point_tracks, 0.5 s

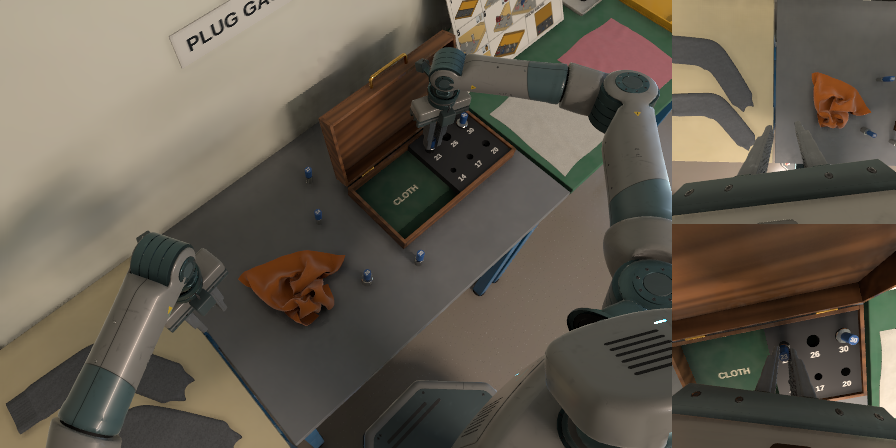R 243 -208 1326, 4 44 90, 93 -34 13, 17. L -232 167 968, 4 44 90, 63 -71 32, 40. Base. Camera 1176, -3 -44 -90
0: (437.9, 110.6, 1.218)
1: (424.7, 142.8, 1.324)
2: (437.9, 138.2, 1.329)
10: (190.5, 292.8, 0.860)
11: (220.4, 301.4, 0.977)
12: (197.4, 326.4, 0.958)
base: (0.000, 0.000, 0.000)

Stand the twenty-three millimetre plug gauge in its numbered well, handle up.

0: (437.1, 113.8, 1.230)
1: (425.5, 145.0, 1.336)
2: (435.7, 141.4, 1.339)
10: (190.5, 293.0, 0.860)
11: (220.4, 301.5, 0.977)
12: (197.4, 326.5, 0.958)
